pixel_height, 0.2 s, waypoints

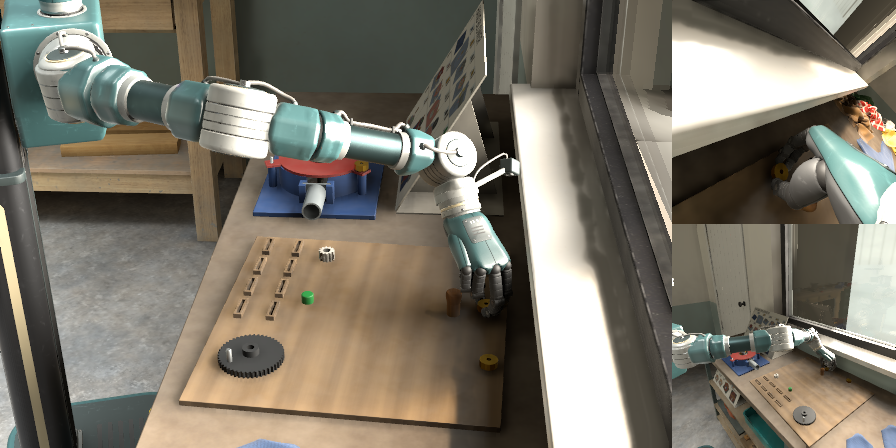R 201 878 1370, 0 100 0, 41 0 -91, 17, tips 15 30 124, 23 62 125, 5 62 125, -10 41 58, -21 40 53. Base. Camera 906, -1 47 88, 100 3 0

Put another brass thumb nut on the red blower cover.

R481291038500495500485t502514496i499491497m500494498r500501499l500501499 B500500500
